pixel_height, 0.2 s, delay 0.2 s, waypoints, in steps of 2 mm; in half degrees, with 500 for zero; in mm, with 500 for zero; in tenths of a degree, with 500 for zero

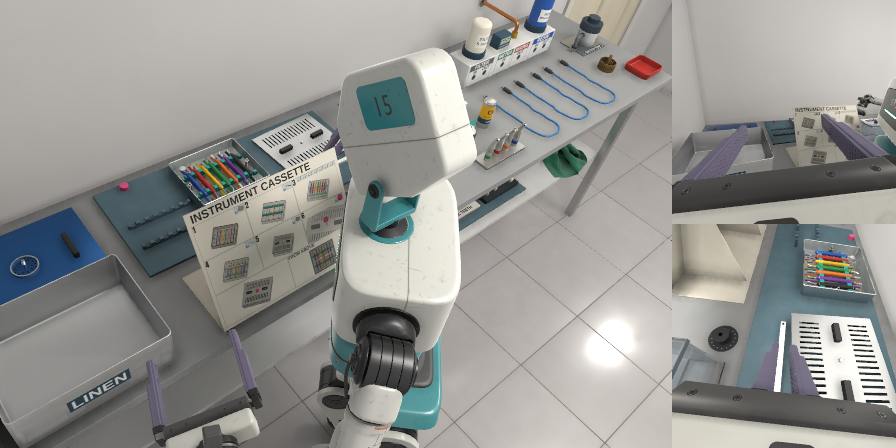R 115 1162 1363, -51 76 -40, -62 0 79, 19. L -134 896 516, -34 7 94, 91 -22 34, 128. Base. Camera 2093, 8 73 68, 99 -11 0

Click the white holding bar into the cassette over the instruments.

R331153460500496500500 L193353598
